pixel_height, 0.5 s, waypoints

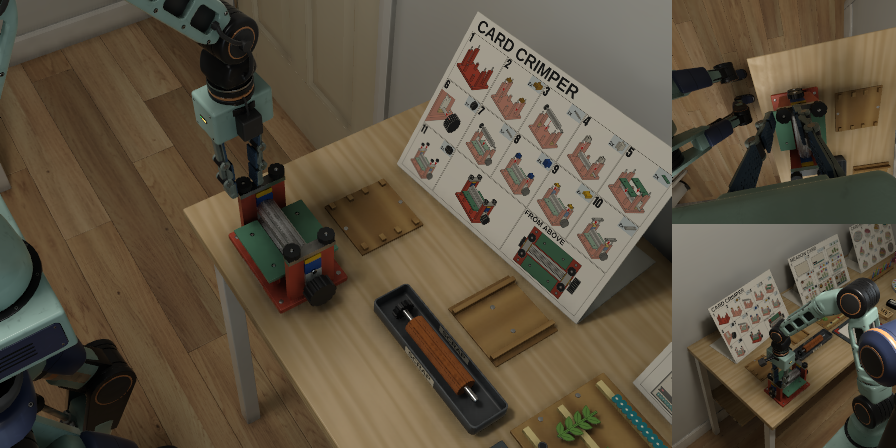R -137 960 851, 0 100 0, 81 -1 59, 33. Base. Camera 1104, 0 78 62, 100 -1 0

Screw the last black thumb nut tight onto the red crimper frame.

R242177143499365499500 B500500500
